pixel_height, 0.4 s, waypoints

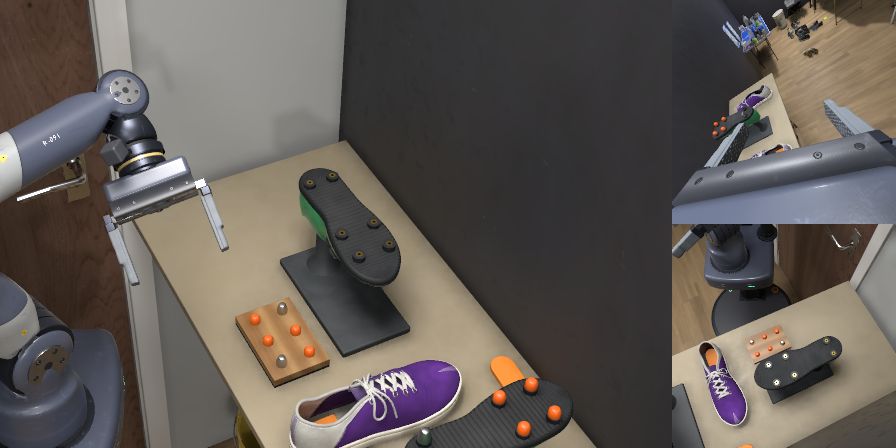R -158 1039 992, 40 51 -76, -92 21 -34, 110. Camera 1442, 3 70 72, 100 -4 0

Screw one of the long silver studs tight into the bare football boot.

R196262353546520489500
